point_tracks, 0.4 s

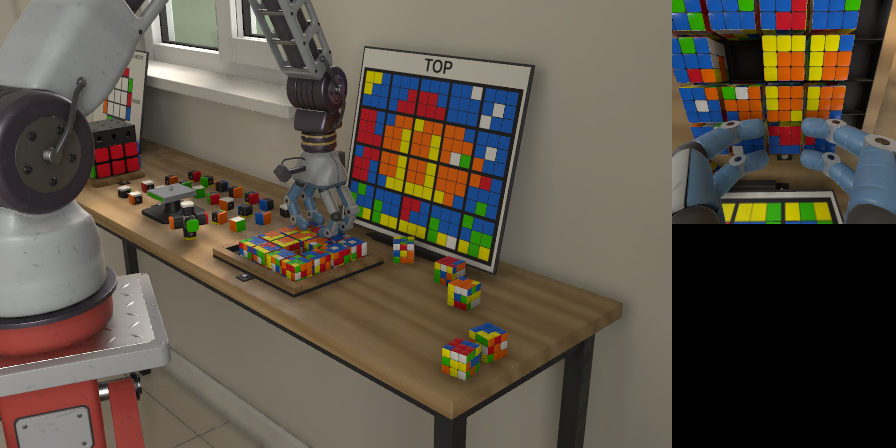R -25 13 1331, 2 94 35, -67 -25 70, 34, tips 18 -25 130, 18 25 130, -18 24 130, -18 -24 130. Base. Camera 1286, -2 -94 -34
0: (318.6, 164.3, 1.289)
1: (330.9, 234.6, 1.313)
2: (310.8, 226.9, 1.350)
3: (0.018, -0.025, 0.130)
4: (0.018, 0.025, 0.130)
5: (-0.018, 0.024, 0.130)
6: (-0.018, -0.024, 0.130)
base: (0.000, 0.000, 0.000)

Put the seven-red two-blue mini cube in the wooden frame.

0: (327.3, 155.7, 1.274)
1: (340.0, 227.1, 1.296)
2: (318.8, 219.4, 1.334)
5: (-0.018, 0.025, 0.130)
6: (-0.018, -0.025, 0.130)
